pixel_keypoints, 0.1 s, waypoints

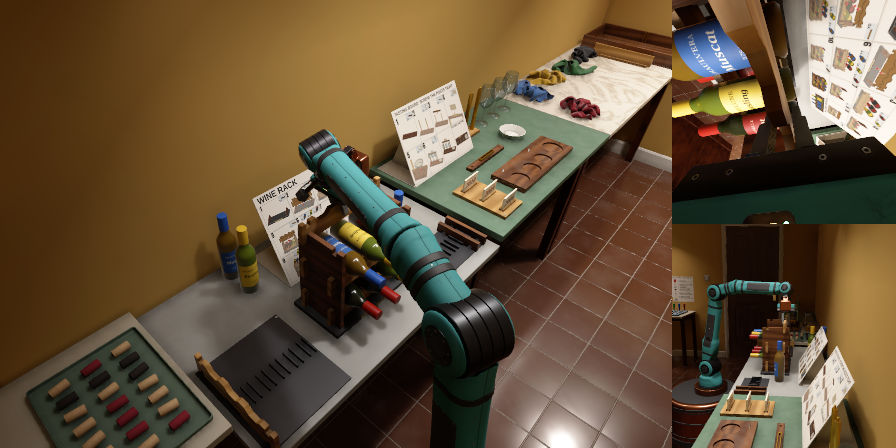R 13 -43 1292, 23 57 79, -72 -45 53, 22. Base. Camera 1085, 1 -77 -64

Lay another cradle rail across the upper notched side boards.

R493433501510481499497469502 B500500500
